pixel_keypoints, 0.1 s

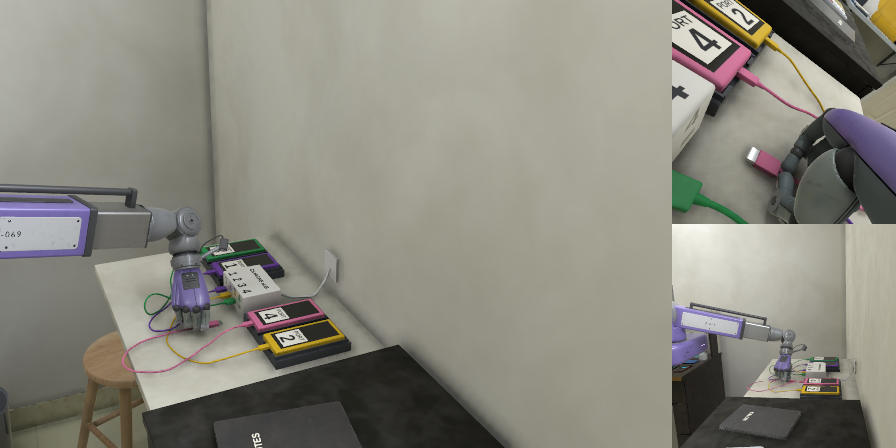R -285 227 1449, -1 90 43, 30 42 -86, 0, tips 17 40 102, 20 54 102, 7 32 74, -8 29 68, -17 31 59. Base. Camera 781, 3 -92 -39

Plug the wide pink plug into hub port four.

R362582498366650499367658499t500503499i501498499m500501499r500500498l500500499 B500500500
